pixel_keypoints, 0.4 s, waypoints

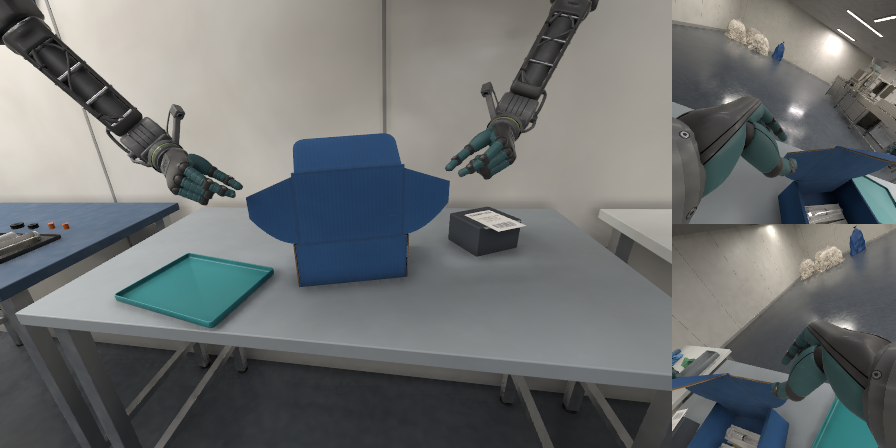R -189 -64 563, 90 39 21, 5 37 -93, 19, tips 15 23 124, 15 71 125, 6 44 74, -10 40 66. L 235 -107 594, -83 56 9, -15 -36 92, 19, tips 15 -23 124, 15 -71 126, 6 -43 74, -10 -40 66. Base. Camera 366, -6 -93 -37

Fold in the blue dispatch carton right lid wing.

R351413535416452521413458539t500508500i500493500m500500500r500500500 L660377496603428493608434512t500492500i500510500m500500500r500500500
